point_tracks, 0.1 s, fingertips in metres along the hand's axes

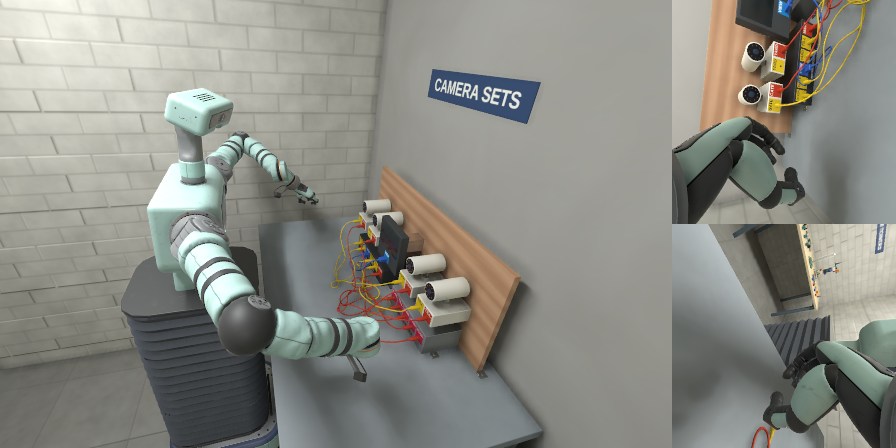R -47 347 832, -5 52 85, -100 -4 -3, 12, tips 14 23 91, 14 56 91, 5 37 62. L -119 -88 1356, 4 54 84, -99 -12 12, 11, tips 14 -23 90, 14 -57 91, 6 -36 62. Base. Camera 779, 5 -87 -48
0: (317.4, 345.1, 0.729)
1: (323.2, 353.7, 0.832)
2: (311.3, 353.4, 0.831)
3 thumb: (0.014, 0.023, 0.091)
4 index: (0.014, 0.056, 0.091)
5 middle: (0.005, 0.037, 0.062)
10: (304.0, 185.1, 1.255)
11: (303.9, 202.4, 1.358)
12: (311.0, 203.2, 1.354)
13 thumb: (0.014, -0.023, 0.090)
14 index: (0.014, -0.057, 0.091)
15 middle: (0.006, -0.036, 0.062)
base: (0.000, 0.000, 0.000)

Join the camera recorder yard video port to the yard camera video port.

0: (324.6, 342.7, 0.735)
1: (323.5, 351.0, 0.839)
2: (311.8, 353.6, 0.830)
3 thumb: (0.015, 0.022, 0.090)
10: (304.0, 185.0, 1.255)
11: (303.9, 202.3, 1.358)
12: (311.0, 203.1, 1.354)
13 thumb: (0.014, -0.022, 0.090)
